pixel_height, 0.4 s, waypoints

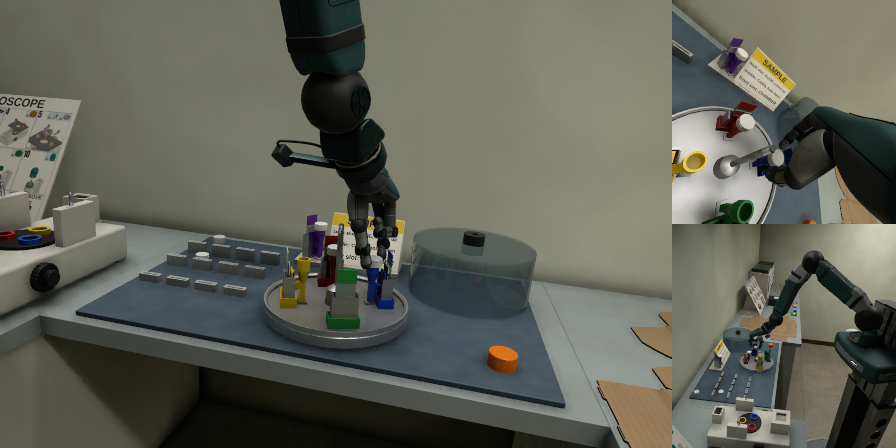R 68 213 642, 10 99 -7, 53 0 85, 18, tips 15 23 124, 16 70 125, 7 43 71. Base. Camera 313, 2 26 97, 100 -7 0

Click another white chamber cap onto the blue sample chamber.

R373252102500501500498t501503500i500497500m500500504 B500500500
